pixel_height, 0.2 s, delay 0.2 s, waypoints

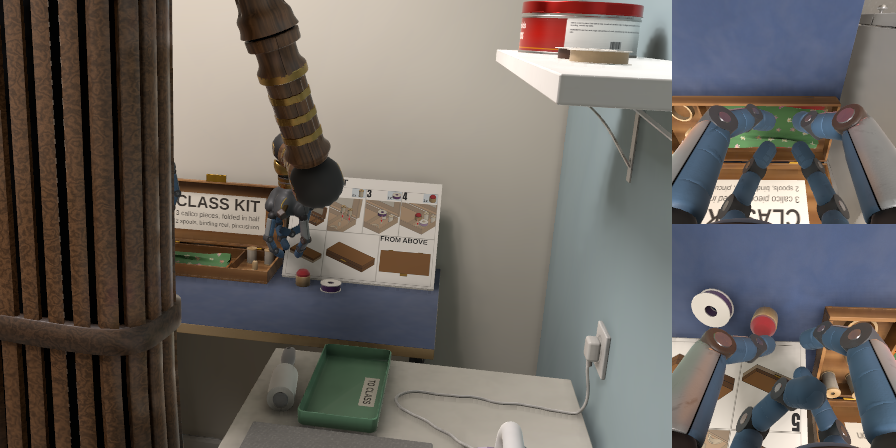R -93 573 1913, 6 99 16, -61 -9 79, 37, tips 0 -27 179, 37 0 178, 0 30 179, 26 0 113. L -459 494 1906, 3 99 13, -81 10 -58, 34, tips 0 27 179, 27 0 179, 0 -27 179, -27 0 179. Base. Camera 673, 1 25 97, 100 -4 0

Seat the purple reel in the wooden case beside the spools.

R329253098483503506499t500501500i500500500m500500500r500500500 L153213179500501501499t500500500i500500500m500500500r499500500 B501500500
